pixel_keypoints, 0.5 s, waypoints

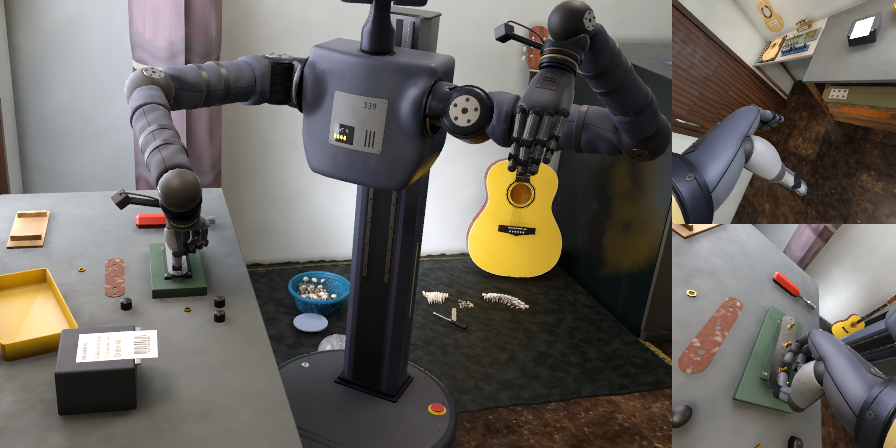R -297 80 1526, -6 92 40, -8 -40 91, 6, tips 17 32 106, 18 62 108, 6 44 74, -10 40 66, -21 39 59. L 301 -109 1280, -6 91 40, 45 -33 83, 96, tips 15 12 123, 21 -106 124, 4 -106 125, -13 -107 122, -28 -104 102. Camera 740, 6 -91 -40

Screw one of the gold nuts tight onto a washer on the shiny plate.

R341475500342565502343559498t500505500i500495500m500499500r500500500l501500499 L700285500697382500678411500
